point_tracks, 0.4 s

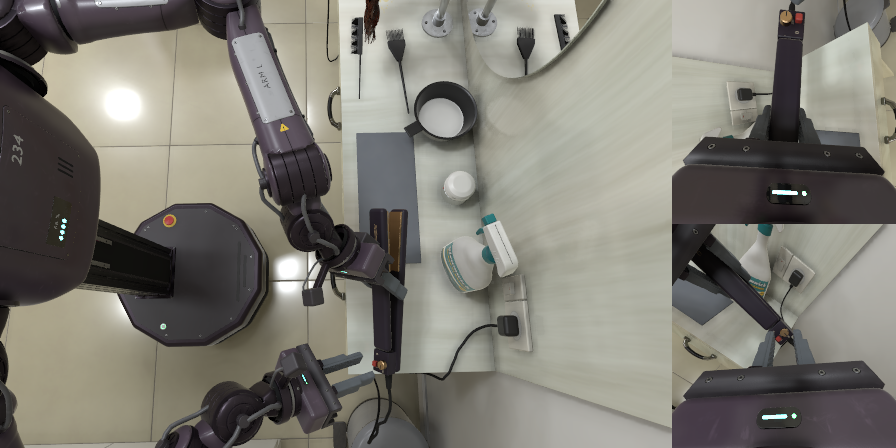R 37 227 680, 83 -9 55, 47 63 -62, 26. L 91 111 733, 64 54 54, -63 -3 77, 34. Camera 925, 0 -21 -98
0: (290.9, 390.9, 0.614)
1: (351.6, 356.0, 0.694)
2: (366.6, 380.5, 0.666)
10: (344.3, 252.6, 0.668)
11: (377.7, 286.4, 0.754)
12: (401.0, 290.9, 0.712)

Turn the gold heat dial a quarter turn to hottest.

0: (290.8, 390.9, 0.614)
1: (351.5, 356.0, 0.694)
2: (366.5, 380.5, 0.666)
10: (344.0, 252.4, 0.668)
11: (384.6, 287.7, 0.740)
12: (393.3, 289.4, 0.724)
